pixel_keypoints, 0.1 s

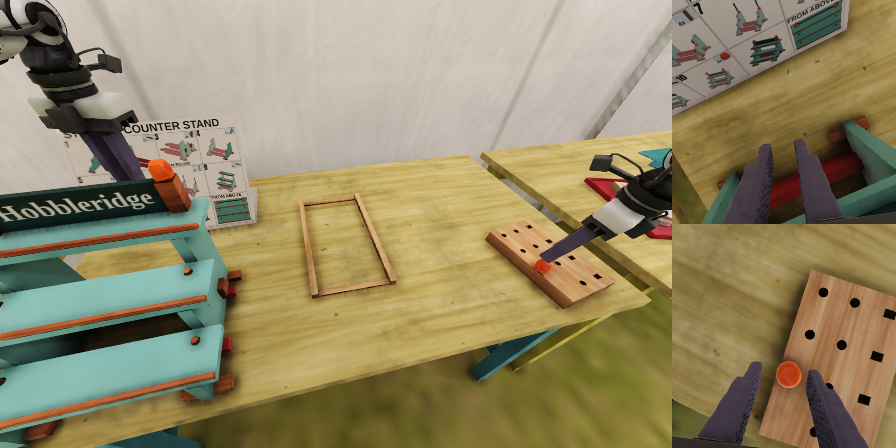R 499 62 551, -11 59 80, 86 -34 37, 48. L -416 -84 499, -1 73 69, 100 7 -6, 23. Base. Head 3 43. Camera 531, 0 -73 -69

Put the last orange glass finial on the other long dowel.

R772492505711549505727530504 L259350500 B500500500 E500500
